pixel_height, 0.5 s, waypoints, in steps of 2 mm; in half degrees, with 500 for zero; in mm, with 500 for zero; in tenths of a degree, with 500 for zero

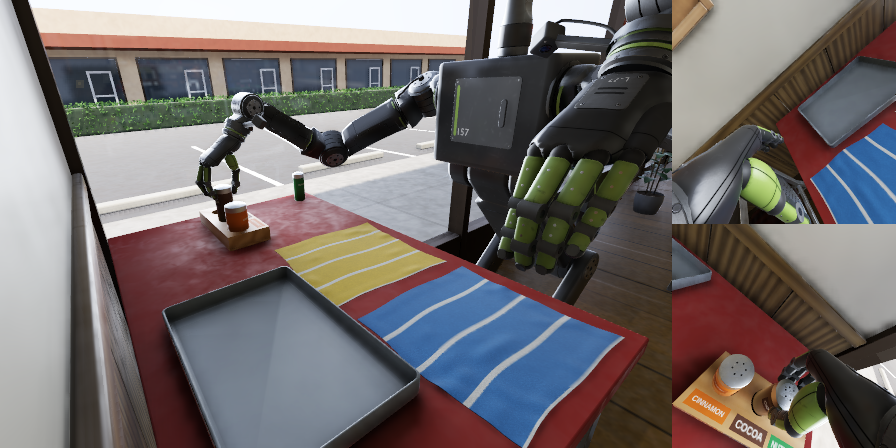R -296 245 833, 1 100 4, -81 3 -59, 37, tips 16 21 124, 22 72 126, 4 74 125, -12 67 122, -28 69 109. L 196 136 289, 0 100 0, 85 0 52, 96, tips 15 12 123, 21 -106 124, 4 -106 125, -13 -107 122, -28 -104 102. Base. Camera 1158, -1 38 92, 100 4 0

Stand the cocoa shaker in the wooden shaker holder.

R223196450500500500485t502519496i499487496m500493498r500500500l500500500 L551231511500500500500 B500500500
